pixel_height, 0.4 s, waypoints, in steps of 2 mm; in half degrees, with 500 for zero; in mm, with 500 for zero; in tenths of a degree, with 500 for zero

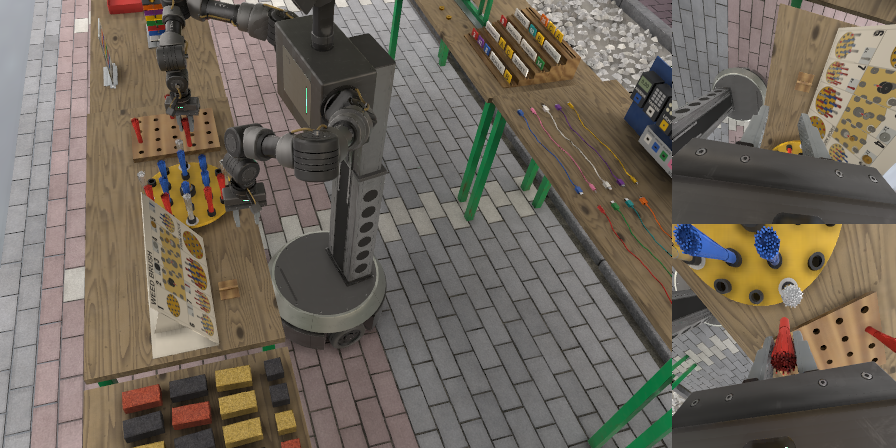R -477 1355 1616, 0 100 0, -100 0 -1, 26. L -194 1220 1063, 0 100 0, -97 0 -25, 42. Base. Camera 2343, 3 75 66, 100 -4 0

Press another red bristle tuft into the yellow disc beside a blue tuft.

R211141496500500499487 L246220562
